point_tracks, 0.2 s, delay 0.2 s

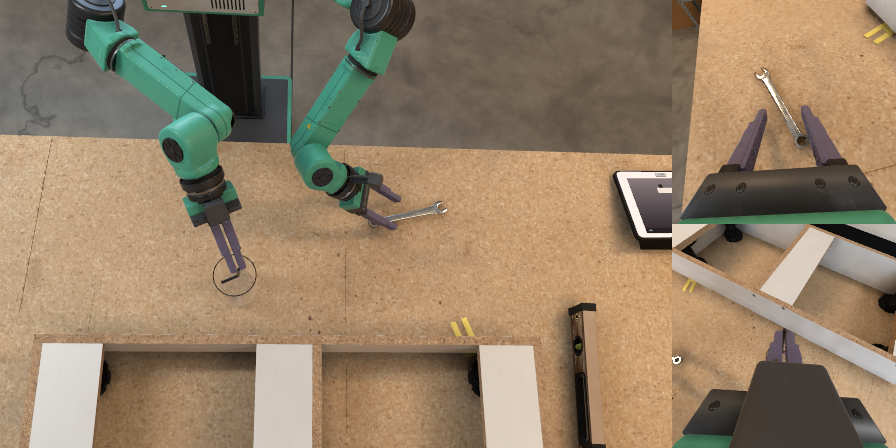R -168 66 1089, 25 84 48, -90 38 -20, 4. L 117 -25 1340, 67 34 66, -17 93 -32, 50. Camera 1281, 9 -31 -95
0: (210.8, 201.1, 1.031)
1: (241.6, 259.5, 1.091)
2: (228.2, 265.1, 1.087)
10: (353.9, 188.8, 1.261)
11: (389.2, 226.6, 1.329)
12: (393.9, 195.1, 1.351)

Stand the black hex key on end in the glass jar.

0: (211.9, 205.6, 1.050)
1: (240.7, 263.2, 1.110)
2: (229.6, 267.9, 1.106)
10: (353.9, 188.5, 1.263)
11: (388.9, 226.6, 1.331)
12: (393.9, 195.2, 1.353)
